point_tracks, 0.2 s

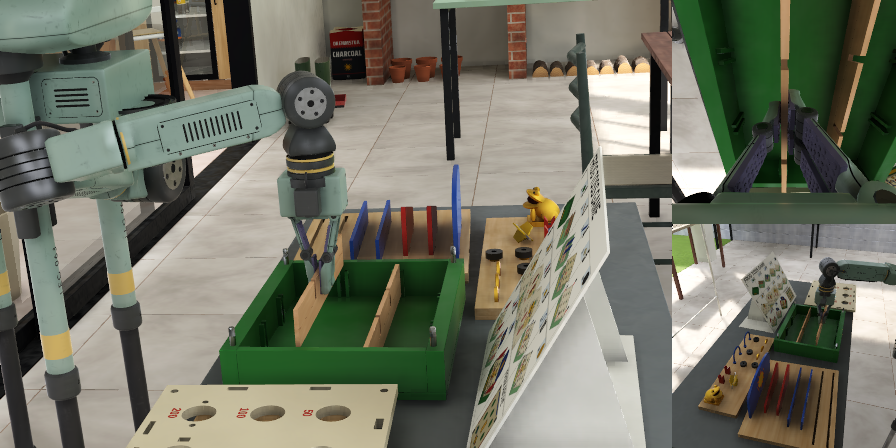R -22 73 1524, 8 96 28, 98 -2 -19, 5. Base. Camera 611, -7 -95 -29
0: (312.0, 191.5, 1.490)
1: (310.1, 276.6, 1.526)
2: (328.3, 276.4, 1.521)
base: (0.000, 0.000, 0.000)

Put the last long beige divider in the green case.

0: (312.7, 200.2, 1.493)
1: (312.7, 284.9, 1.529)
2: (327.1, 284.7, 1.525)
